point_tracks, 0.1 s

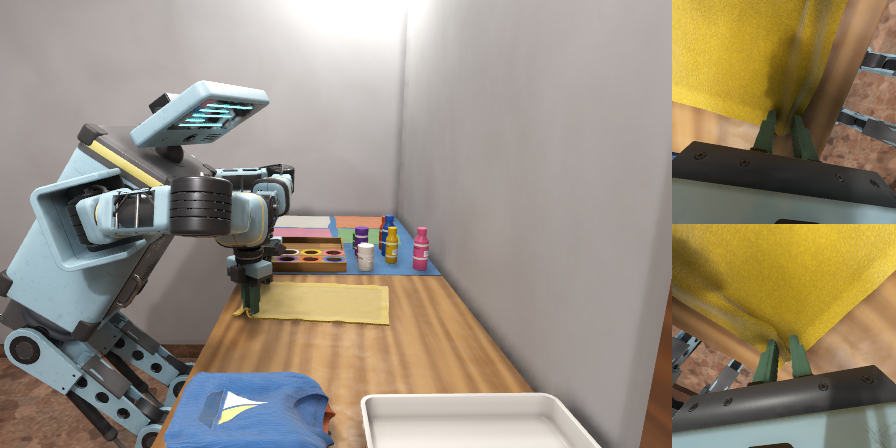R -205 200 1086, -1 96 27, 77 18 -61, 17. L -210 158 1279, -1 99 13, -100 0 -4, 22. Base. Camera 455, 2 -98 -22
0: (248.0, 259.0, 1.054)
1: (245.1, 303.6, 1.097)
2: (255.2, 308.1, 1.075)
10: (260.6, 237.0, 1.263)
11: (253.8, 278.6, 1.278)
12: (268.7, 278.6, 1.280)
base: (0.000, 0.000, 0.000)

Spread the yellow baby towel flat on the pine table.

0: (246.7, 258.9, 1.055)
1: (243.5, 303.4, 1.099)
2: (254.2, 308.1, 1.075)
10: (259.8, 237.0, 1.263)
11: (252.3, 278.6, 1.278)
12: (268.1, 278.7, 1.280)
